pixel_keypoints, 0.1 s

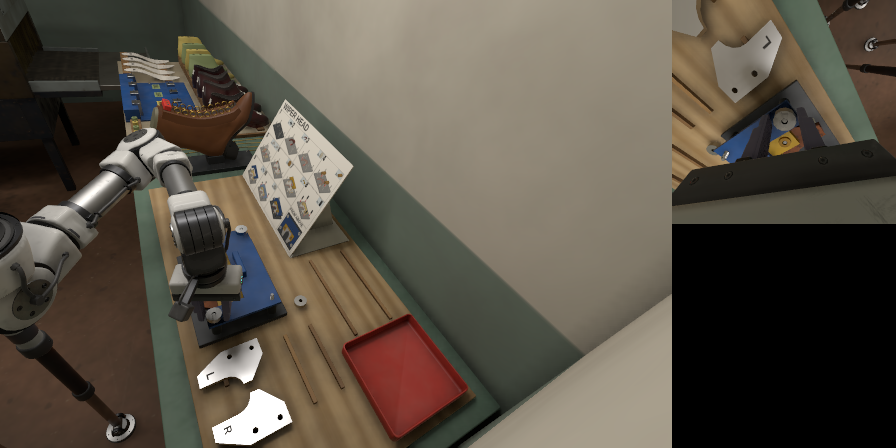R -239 176 612, -15 75 65, -98 -4 -18, 36. Base. Camera 649, 15 -75 -65

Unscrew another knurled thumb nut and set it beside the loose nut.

R371573500390641482367623518 B500500500
